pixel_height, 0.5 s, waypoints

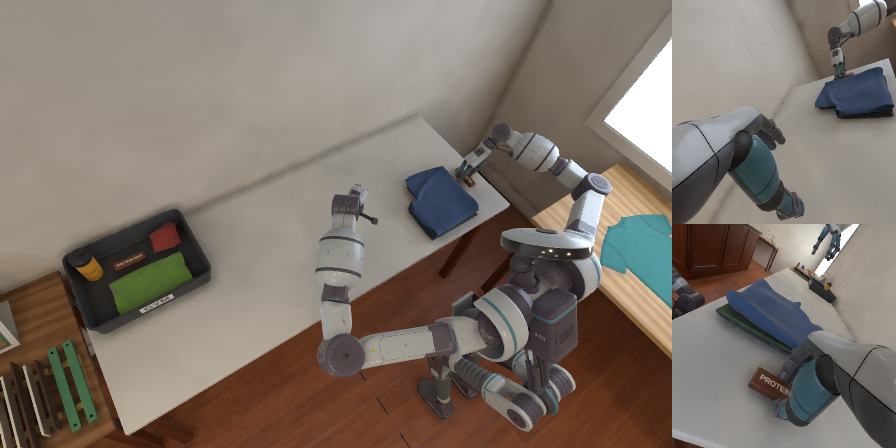R 758 1523 1300, -6 100 -3, -88 -7 -47, 31, tips 22 31 153, 30 83 155, 6 83 154. L 180 1283 895, 3 99 13, -27 13 -95, 94, tips 21 -1 154, 30 -115 155, 6 -115 155. Base. Camera 1546, 7 84 54, 100 -8 0

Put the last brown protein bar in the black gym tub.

R466172038500500500486t501510498i500494498m500497499 L354210263500500500501t500500500i500500500m500500500 B500500500
